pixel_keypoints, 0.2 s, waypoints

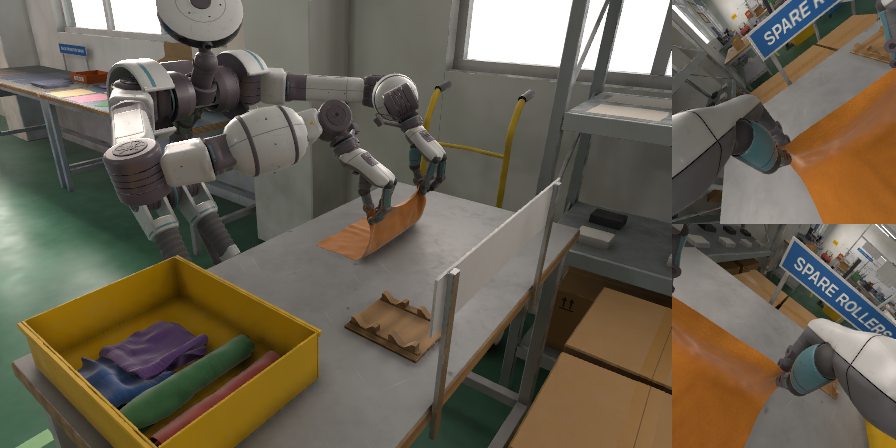R 95 -21 1193, -1 91 42, 83 24 -51, 0, tips 22 49 153, 32 62 155, 6 59 153. L 250 -103 1375, -1 91 42, -74 -29 61, 0, tips 19 -47 153, 31 -61 154, 6 -59 153. Base. Camera 1465, 1 -91 -42

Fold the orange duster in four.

R534415507530484505537486505t503527488i497480491m501494496 L585382507581442505587445505t505470488i497519491m501508495 B500500500
